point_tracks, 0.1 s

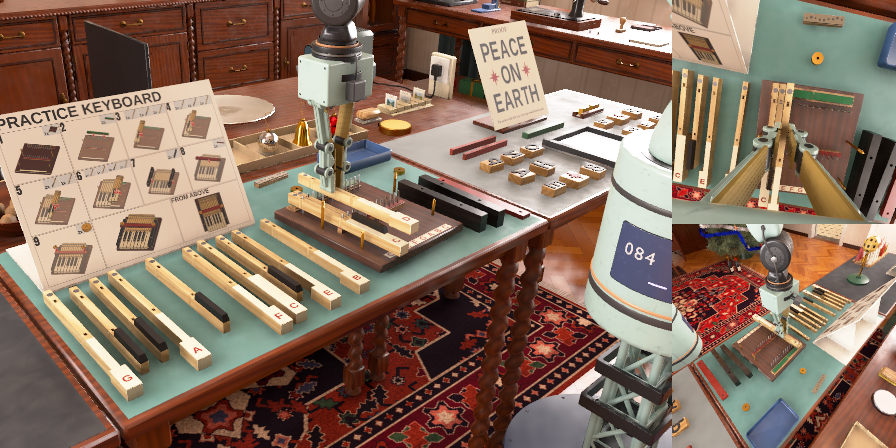R -7 -89 1312, -3 89 45, 70 -30 64, 11. Base. Camera 624, 3 -89 -45
0: (333.3, 118.5, 1.257)
1: (325.6, 179.7, 1.302)
2: (336.9, 175.6, 1.322)
base: (0.000, 0.000, 0.000)

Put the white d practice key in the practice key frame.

0: (333.3, 120.4, 1.259)
1: (327.6, 180.7, 1.306)
2: (334.8, 178.0, 1.319)
